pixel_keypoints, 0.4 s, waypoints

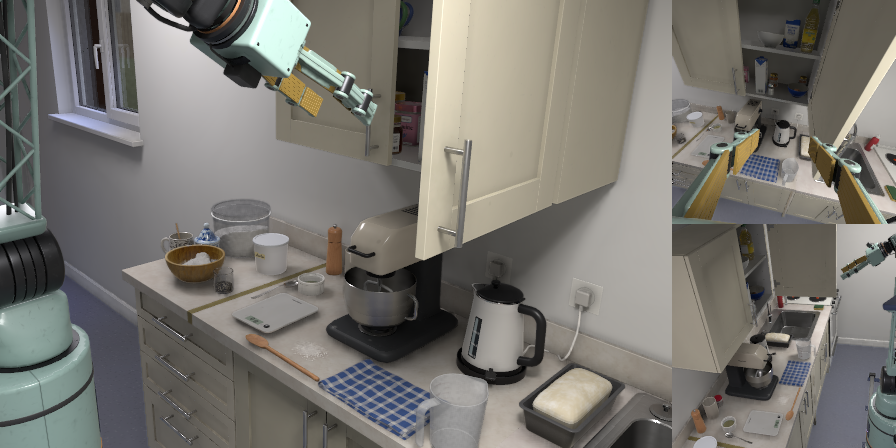R 0 -180 941, 54 31 79, 76 22 -61, 96. Base. Camera 873, 3 -95 -32

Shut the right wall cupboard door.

R485257407494316421563329423 B500500500
